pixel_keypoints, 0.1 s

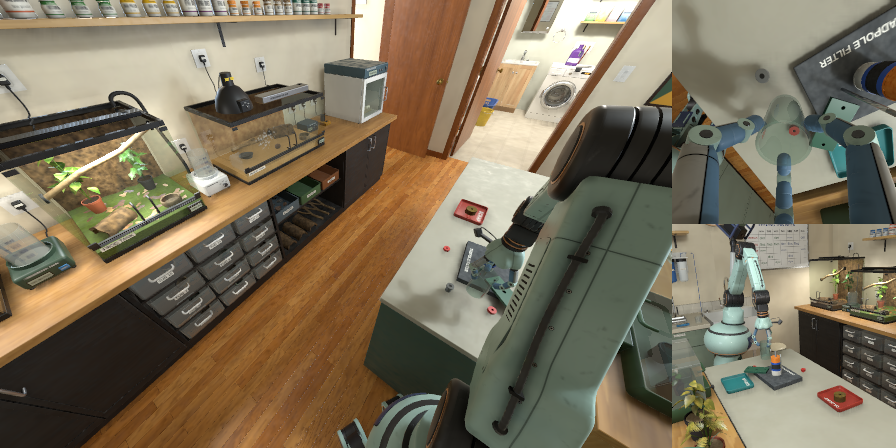R 471 163 700, -1 73 68, 100 4 -2, 53, tips 0 -35 146, 30 17 146, -30 17 146. Base. Camera 739, 0 -73 -69

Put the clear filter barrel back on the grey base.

R679519460647561462666560467t500510497i487493496m513493496 B500500500
